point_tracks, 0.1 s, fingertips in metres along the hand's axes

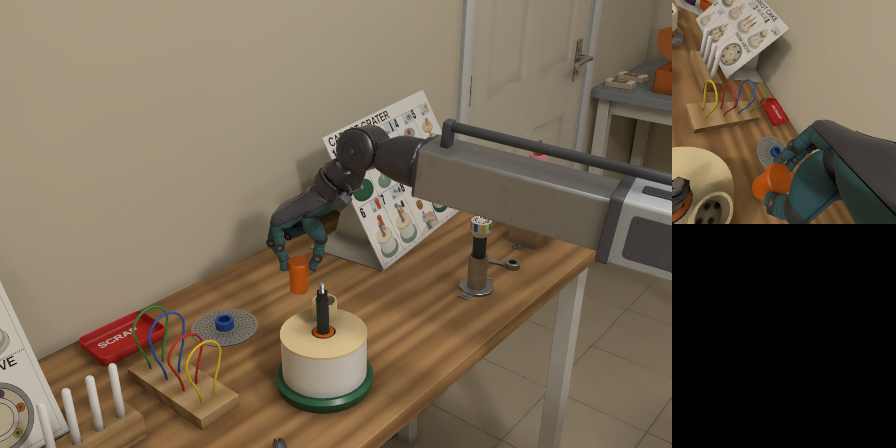R -67 62 1204, 1 90 44, -97 -9 21, 31, tips 14 19 122, 24 65 123, 6 66 123, -8 29 65, -17 31 56. Base. Camera 1635, -2 -90 -44
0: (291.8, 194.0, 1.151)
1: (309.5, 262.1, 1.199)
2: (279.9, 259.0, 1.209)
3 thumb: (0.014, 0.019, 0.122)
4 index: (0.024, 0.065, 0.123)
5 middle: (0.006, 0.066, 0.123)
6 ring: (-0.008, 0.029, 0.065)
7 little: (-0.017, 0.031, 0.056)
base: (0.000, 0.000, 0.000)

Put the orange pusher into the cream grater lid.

0: (307.2, 187.1, 1.114)
1: (320.7, 257.9, 1.160)
2: (299.2, 255.0, 1.170)
3 thumb: (0.016, 0.037, 0.118)
4 index: (0.023, 0.056, 0.121)
5 middle: (0.006, 0.059, 0.121)
6 ring: (-0.008, 0.029, 0.063)
7 little: (-0.017, 0.031, 0.057)
